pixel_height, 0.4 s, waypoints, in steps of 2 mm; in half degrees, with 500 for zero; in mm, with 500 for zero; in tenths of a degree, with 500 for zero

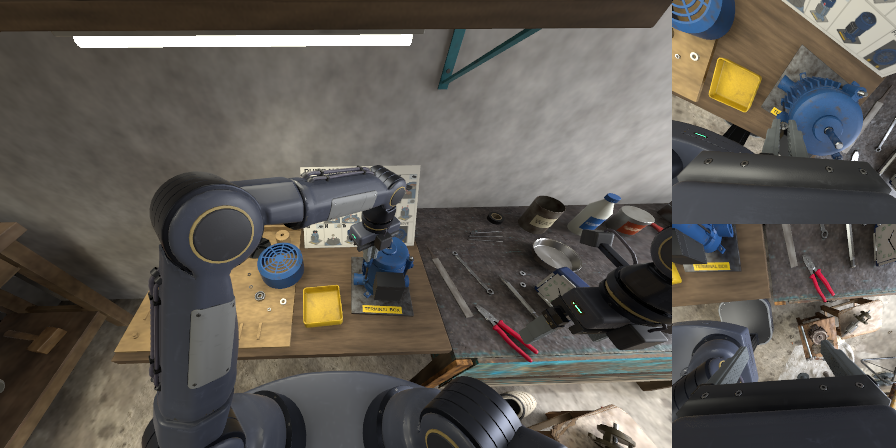R 373 404 133, 0 100 0, 100 0 3, 104. L 90 503 365, 0 100 0, 89 0 46, 10. Base. Camera 1575, 0 73 69, 100 0 0

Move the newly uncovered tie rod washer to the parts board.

R562333586 L363249549500503500490 B500500500
